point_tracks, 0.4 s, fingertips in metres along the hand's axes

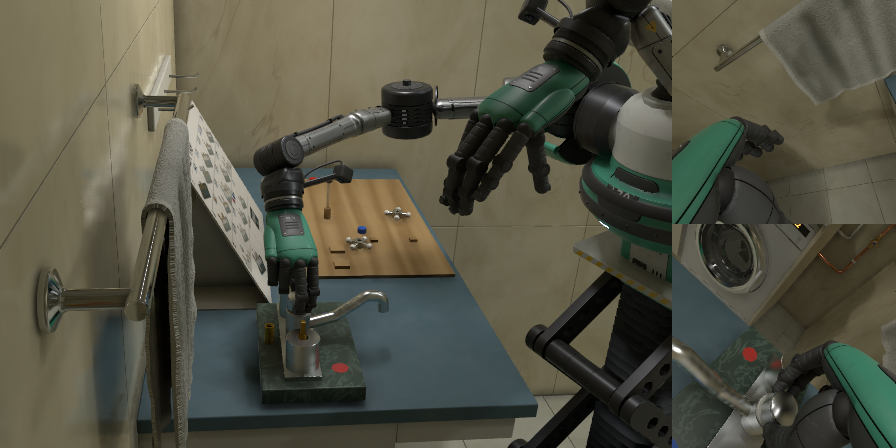R -56 115 1159, -5 91 40, 27 40 -87, 27, tips 15 25 124, 23 67 125, 6 67 125, -10 40 64, -21 39 58. L 168 -36 783, -5 92 39, 89 -14 43, 96, tips 15 12 123, 21 -106 124, 4 -106 125, -13 -107 122, -28 -104 102. Base. Camera 669, 5 -92 -39
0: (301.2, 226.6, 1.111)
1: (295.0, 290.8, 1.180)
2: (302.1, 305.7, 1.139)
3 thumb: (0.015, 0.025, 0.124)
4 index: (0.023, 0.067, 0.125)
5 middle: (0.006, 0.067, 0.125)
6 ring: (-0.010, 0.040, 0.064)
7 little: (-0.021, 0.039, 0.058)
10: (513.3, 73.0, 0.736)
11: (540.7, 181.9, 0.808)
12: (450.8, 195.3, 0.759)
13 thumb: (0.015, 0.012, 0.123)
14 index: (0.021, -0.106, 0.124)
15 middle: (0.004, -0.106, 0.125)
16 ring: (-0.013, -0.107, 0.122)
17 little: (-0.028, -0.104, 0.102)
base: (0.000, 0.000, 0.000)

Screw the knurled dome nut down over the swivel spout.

0: (300.9, 226.4, 1.111)
1: (303.0, 293.4, 1.172)
2: (294.2, 302.5, 1.145)
3 thumb: (0.016, 0.040, 0.121)
4 index: (0.023, 0.061, 0.124)
5 middle: (0.006, 0.061, 0.123)
6 ring: (-0.010, 0.040, 0.059)
7 little: (-0.020, 0.039, 0.054)
10: (513.7, 72.6, 0.736)
11: (541.0, 181.6, 0.808)
12: (451.2, 194.9, 0.759)
